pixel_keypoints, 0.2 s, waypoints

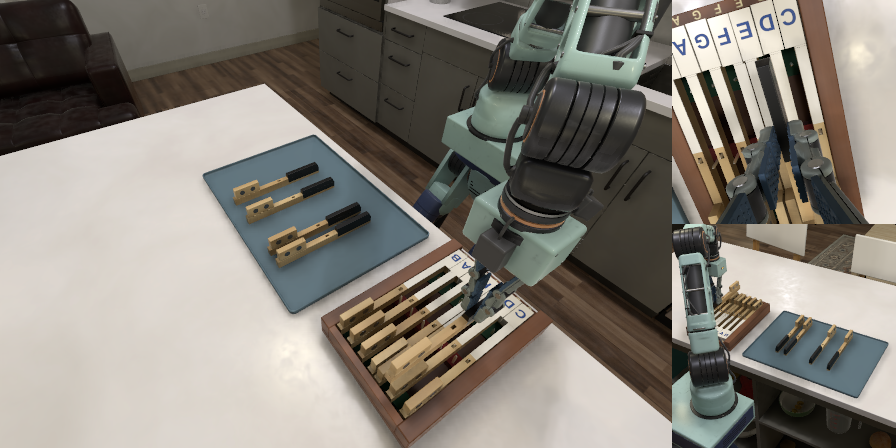R 201 112 490, 1 69 72, 56 60 -58, 10. Base. Camera 562, -1 -69 -72

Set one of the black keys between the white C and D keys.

R681555489644626484656642496 B500500500
